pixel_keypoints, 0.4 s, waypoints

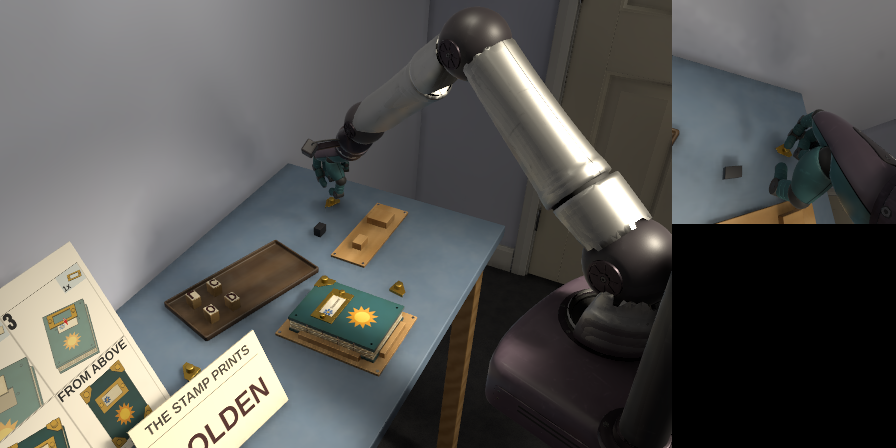R -14 -67 1486, 1 81 58, -49 -50 71, 11, tips 18 29 106, 17 66 108, 7 44 74, -10 40 66, -22 40 59. Base. Camera 887, 0 -81 -58

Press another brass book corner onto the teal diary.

R494375550499453547490441549t500500500i500500500m500499500r500500500l501499501 B500500500
